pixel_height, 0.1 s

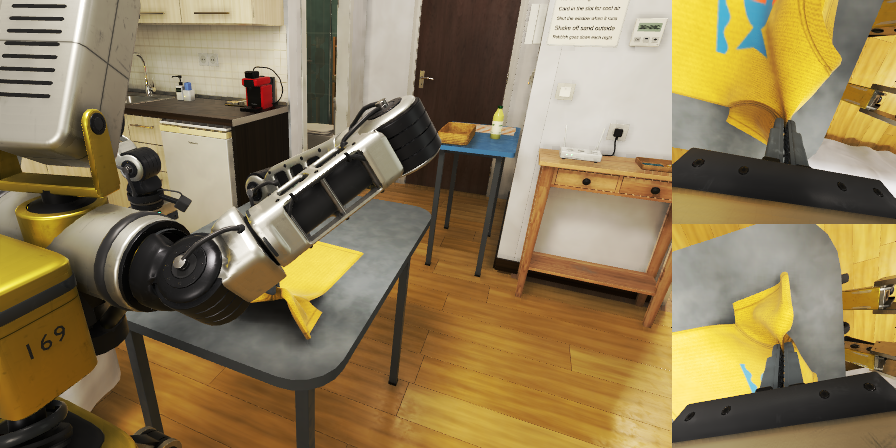R -117 449 691, 0 100 0, -42 0 -91, 4. L -389 446 803, 0 100 1, -42 1 -91, 4. Base. Camera 545, 1 41 91, 100 -2 0

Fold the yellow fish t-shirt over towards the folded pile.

R271277115500500500496 L155247118500500500499
